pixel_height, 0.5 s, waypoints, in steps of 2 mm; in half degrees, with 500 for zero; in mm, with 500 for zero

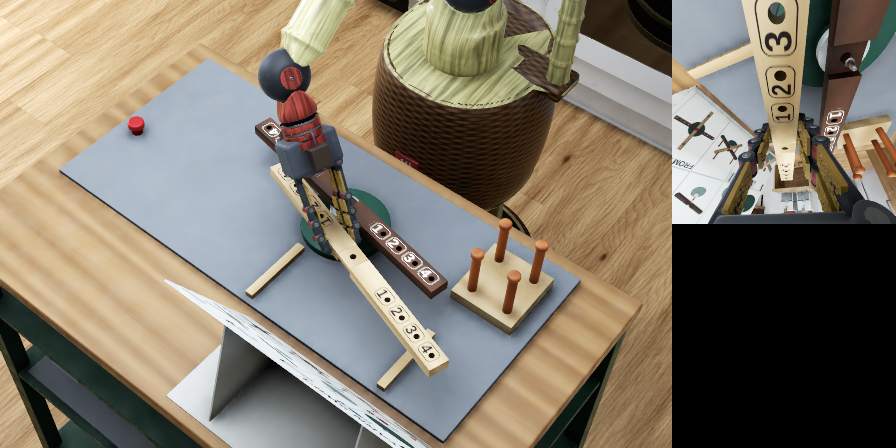R 3 1362 1104, 29 83 -48, 85 1 53, 35. Camera 2346, 0 77 64, 100 0 0

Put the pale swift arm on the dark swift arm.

R349200507500568499490
